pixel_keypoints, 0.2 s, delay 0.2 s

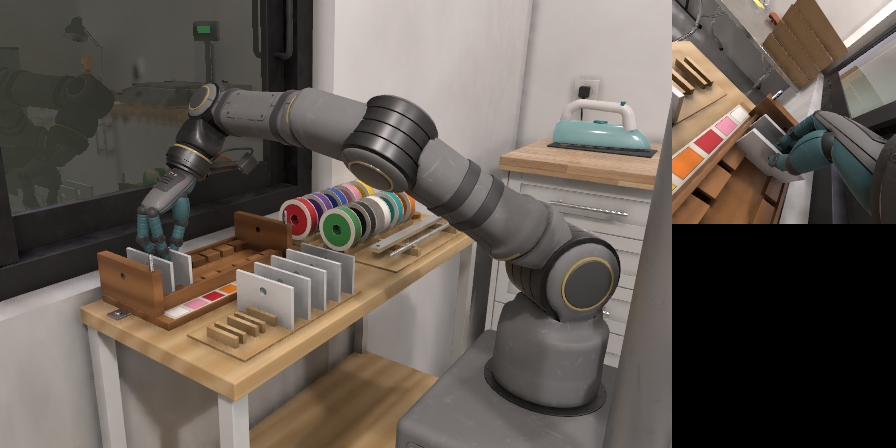R -238 39 773, -4 95 31, -62 22 -75, 1, tips 13 31 105, 18 44 106, 3 45 106. Base. Camera 322, 2 -95 -30

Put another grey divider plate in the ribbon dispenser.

R326416500341536504322544496t500495500i500506500m500506500 B500500500
